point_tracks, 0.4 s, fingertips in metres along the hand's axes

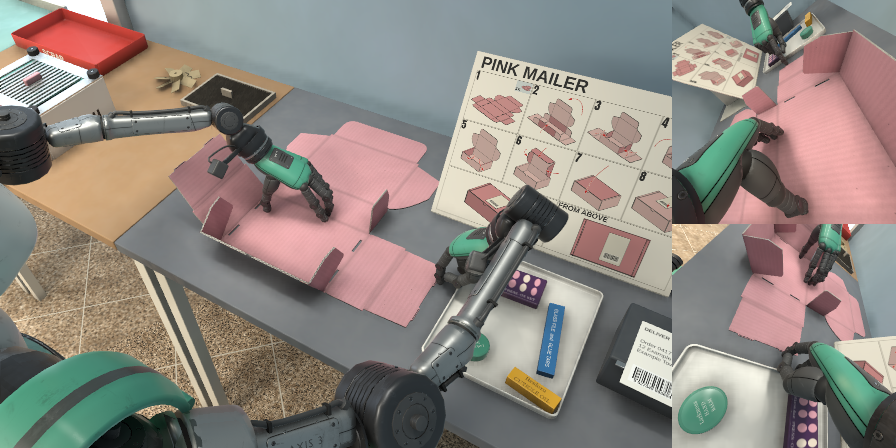R 222 108 937, 18 78 60, -64 -37 68, 0, tips 33 78 95, 27 104 124, 5 40 64, -10 38 59, -22 37 54. L -78 -25 1096, 8 69 72, -97 -12 22, 96, tips 15 11 122, 21 -105 124, 4 -107 125, -13 -107 122, -28 -104 102. Base. Camera 783, -5 -69 -72
0: (467.3, 232.3, 0.866)
1: (475.4, 291.5, 0.931)
2: (465.7, 286.1, 0.944)
3 thumb: (0.033, 0.078, 0.095)
4 index: (0.027, 0.104, 0.124)
5 middle: (0.005, 0.040, 0.064)
6 ring: (-0.010, 0.038, 0.059)
7 little: (-0.022, 0.037, 0.054)
10: (285.8, 162.2, 1.009)
11: (266.2, 206.4, 1.109)
12: (323.7, 213.5, 1.083)
13 thumb: (0.015, 0.011, 0.122)
14 index: (0.021, -0.105, 0.124)
15 middle: (0.004, -0.107, 0.125)
16 ring: (-0.013, -0.107, 0.122)
17 little: (-0.028, -0.104, 0.102)
base: (0.000, 0.000, 0.000)

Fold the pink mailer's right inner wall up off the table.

0: (484.4, 254.2, 0.865)
1: (473.7, 301.3, 0.952)
2: (464.5, 293.6, 0.962)
3 thumb: (0.033, 0.079, 0.094)
4 index: (0.029, 0.114, 0.120)
6 ring: (-0.010, 0.038, 0.058)
10: (287.9, 169.7, 1.023)
11: (266.8, 212.8, 1.121)
12: (323.8, 221.0, 1.097)
13 thumb: (0.016, 0.007, 0.123)
14 index: (0.022, -0.106, 0.124)
15 middle: (0.005, -0.110, 0.126)
16 ring: (-0.013, -0.107, 0.121)
17 little: (-0.028, -0.105, 0.102)
